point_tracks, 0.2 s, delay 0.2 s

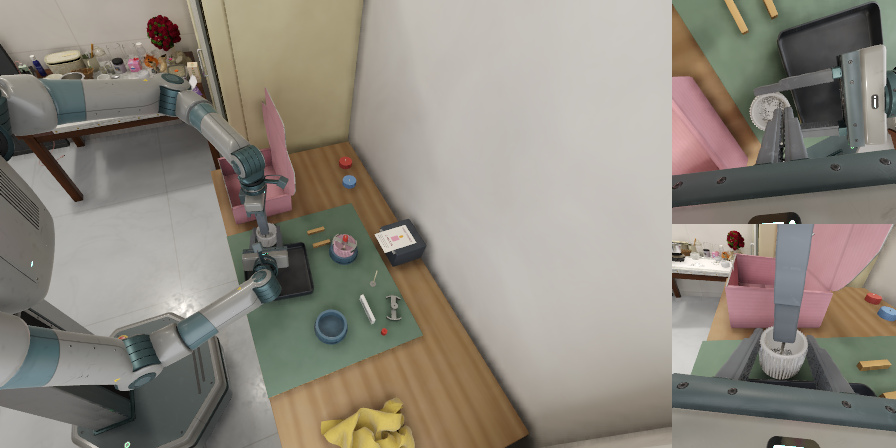R -227 24 1137, -15 -55 82, 99 -7 13, 65. L -225 16 1091, 2 69 72, 7 72 -69, 3. Base. Camera 989, 6 -60 -80
0: (265.0, 253.0, 1.038)
1: (252.4, 231.4, 1.131)
2: (278.7, 229.4, 1.142)
10: (256.7, 200.0, 1.005)
11: (263.2, 231.0, 1.083)
12: (263.8, 225.5, 1.099)
base: (0.000, 0.000, 0.000)

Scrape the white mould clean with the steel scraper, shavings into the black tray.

0: (264.3, 252.6, 1.044)
1: (253.0, 231.5, 1.139)
2: (276.2, 229.6, 1.149)
10: (256.5, 192.9, 0.979)
11: (262.4, 225.6, 1.056)
12: (263.4, 221.0, 1.070)
